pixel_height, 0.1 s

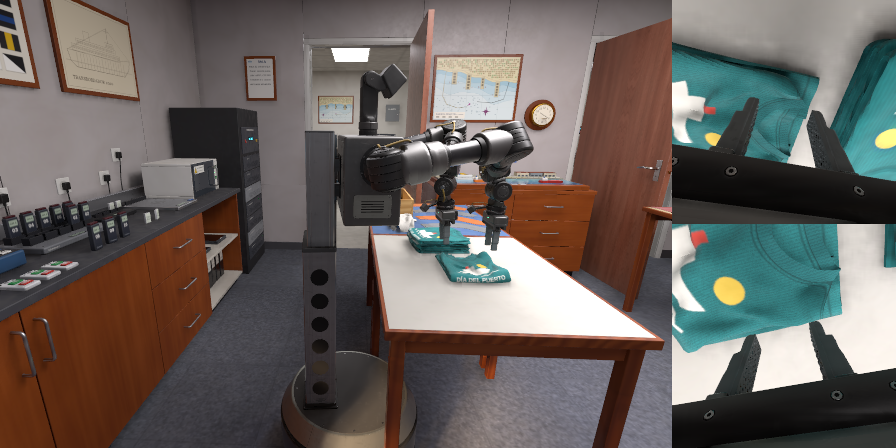R 586 420 1220, 0 100 0, 6 0 100, 51. L 422 410 1262, 7 100 0, 5 0 100, 50. Base. Camera 509, 0 27 96, 100 0 0

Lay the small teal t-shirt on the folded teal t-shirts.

R488247075500500500500 L444244078500500499500 B500500500
